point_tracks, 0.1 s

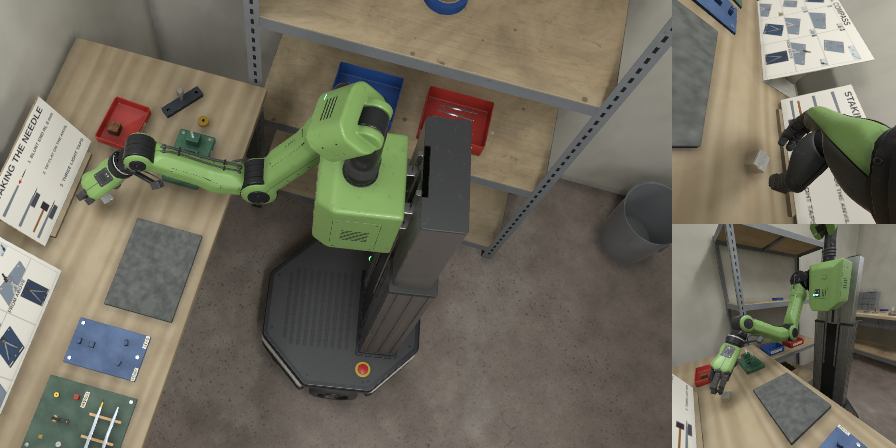R -573 -85 1819, -30 4 95, -80 53 -27, 45, tips 15 16 124, 24 77 126, 7 77 126, -10 40 66. Base. Camera 1774, 7 -36 -93
0: (100.8, 184.1, 1.704)
1: (112.7, 181.4, 1.827)
2: (89.0, 195.3, 1.810)
3: (0.015, 0.016, 0.124)
4: (0.024, 0.077, 0.126)
5: (0.007, 0.077, 0.126)
6: (-0.010, 0.040, 0.066)
base: (0.000, 0.000, 0.000)

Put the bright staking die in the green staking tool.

0: (102.9, 188.9, 1.721)
1: (113.9, 185.2, 1.844)
2: (90.9, 199.4, 1.826)
6: (-0.010, 0.040, 0.065)
